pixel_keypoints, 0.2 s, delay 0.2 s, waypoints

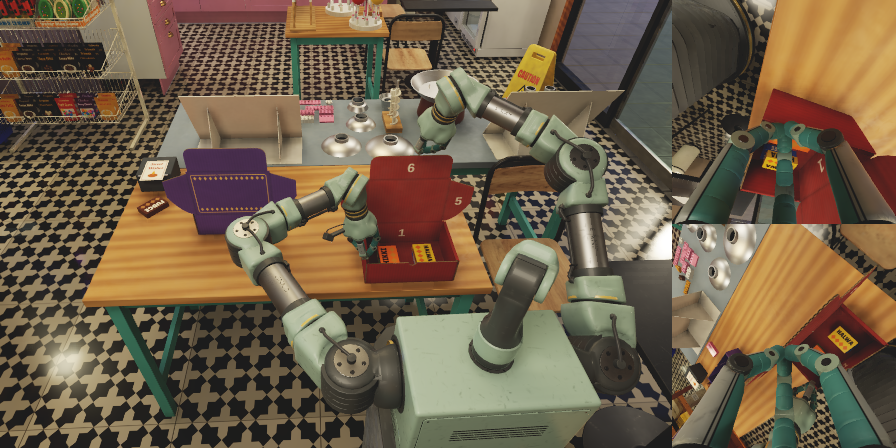R 230 -199 1161, -11 35 93, 19 93 -32, 0, tips 0 -7 147, 7 4 147, -6 4 147. L 83 80 1229, 20 71 67, -78 -29 55, 0, tips 0 8 147, 4 -3 146, -8 -3 148. Base. Camera 985, 1 -74 -67

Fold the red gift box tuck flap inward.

R600346504584379504586389504t500505498i495497497m506496497 L522498506525542507533547504t500488494i484511491m517509489 B500500500
